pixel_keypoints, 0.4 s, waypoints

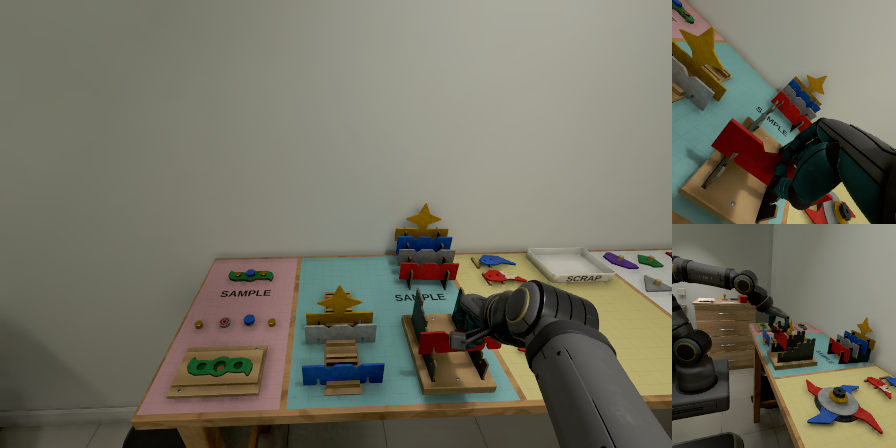R 214 189 507, -1 82 58, 7 -58 81, 0, tips 14 33 90, 16 45 92, 6 38 53. Base. Camera 528, 0 -87 -50

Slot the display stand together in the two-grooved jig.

R647595504629676503625660503t504515490i504485489m500500501 B500500500
